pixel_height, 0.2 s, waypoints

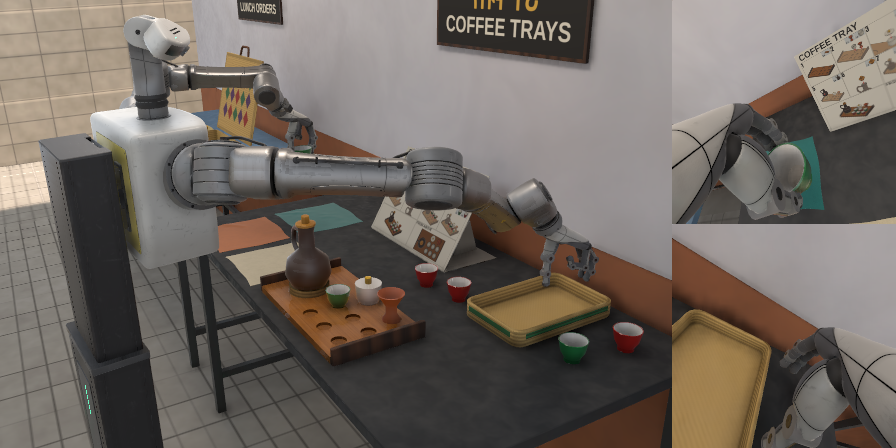R 502 683 1390, 0 100 -1, 97 0 24, 85, tips 10 1 134, 26 101 136, 7 102 136, -11 43 71. L -127 524 2019, 1 100 0, -70 1 -71, 49, tips 13 -17 134, 26 -81 135, 7 -83 135, -11 -47 60. Base. Camera 828, -1 36 93, 100 4 0

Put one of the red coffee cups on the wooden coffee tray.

R564276145500498500501t500500500i500500500m500500500r500500500 L301150304500500500485t500491500i499504499m499504499r500500500 B507445500
